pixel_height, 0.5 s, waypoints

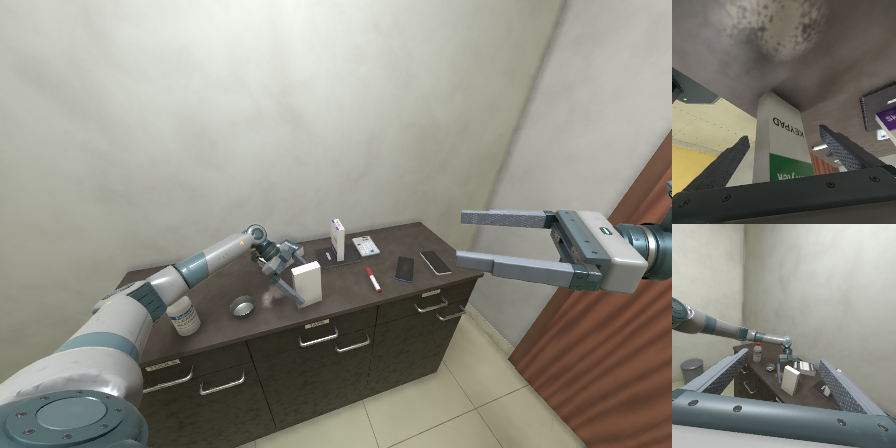R 217 207 309, -86 19 47, 48 -1 88, 128. L -109 613 587, 65 75 -12, 19 0 98, 128. Camera 696, 0 51 86, 100 0 0

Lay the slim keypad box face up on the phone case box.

R466235489500500500500 L306284082506574510500
